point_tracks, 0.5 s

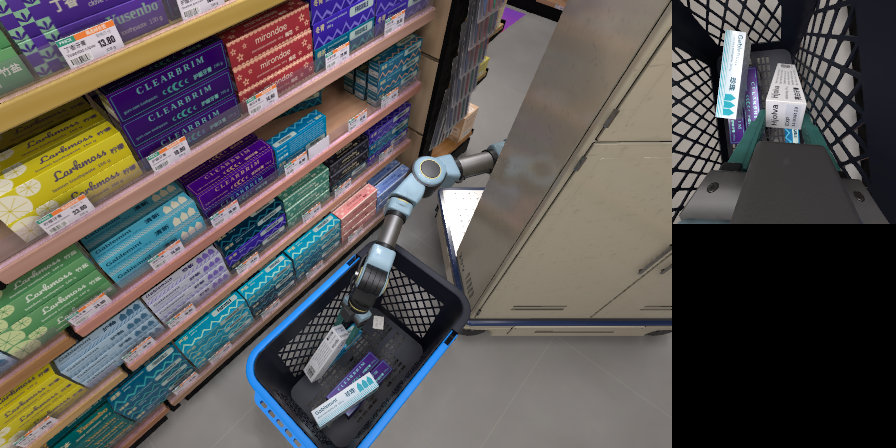R 22 323 1176, -29 73 62, -57 -65 49, 48. Camera 1402, -1 -59 -81
0: (355.4, 307.8, 1.102)
1: (349.1, 341.0, 1.159)
2: (335.7, 322.9, 1.193)

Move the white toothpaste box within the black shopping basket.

0: (359.6, 301.0, 1.100)
1: (355.0, 332.5, 1.165)
2: (342.6, 315.1, 1.198)
